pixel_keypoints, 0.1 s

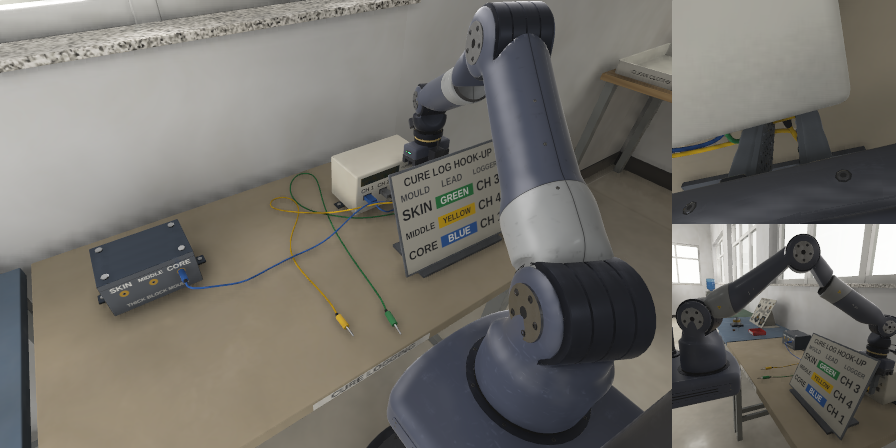R 227 -105 1006, 5 80 60, 85 -35 39, 19. Base. Camera 645, -1 -75 -66

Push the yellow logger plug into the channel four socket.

R587374503581439507587435500 B500500500
